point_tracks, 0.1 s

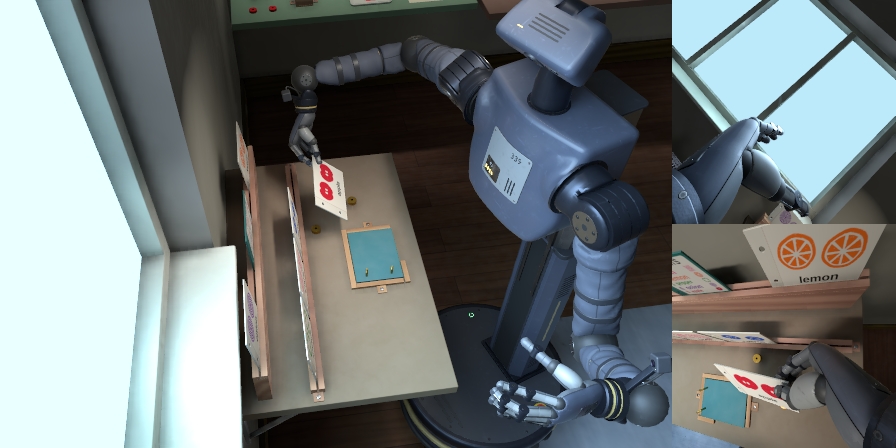R -54 -171 1692, 56 83 -1, -70 48 53, 0, tips 15 40 124, 23 54 125, 6 53 125, -10 41 57, -22 41 52. L 278 219 955, -81 -51 30, 54 -44 72, 96, tips 15 12 123, 21 -106 124, 4 -106 125, -13 -107 122, -28 -104 102. Camera 1313, -2 -66 -75
0: (290.6, 124.2, 1.694)
1: (317.6, 158.5, 1.687)
2: (312.6, 162.4, 1.698)
3: (0.015, 0.040, 0.124)
4: (0.023, 0.054, 0.125)
5: (0.006, 0.053, 0.125)
6: (-0.010, 0.041, 0.057)
7: (-0.022, 0.041, 0.052)
10: (587.1, 411.6, 0.920)
11: (526.9, 343.3, 0.997)
12: (501.9, 388.8, 0.914)
13: (0.015, 0.012, 0.123)
14: (0.021, -0.106, 0.124)
15: (0.004, -0.106, 0.125)
16: (-0.013, -0.107, 0.122)
17: (-0.028, -0.104, 0.102)

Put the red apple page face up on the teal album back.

0: (294.7, 135.8, 1.683)
1: (324.6, 167.6, 1.670)
2: (320.5, 171.8, 1.683)
3: (0.016, 0.054, 0.119)
4: (0.022, 0.046, 0.122)
5: (0.005, 0.047, 0.122)
7: (-0.022, 0.042, 0.051)
10: (587.0, 411.8, 0.920)
11: (526.8, 343.4, 0.997)
12: (501.8, 389.0, 0.914)
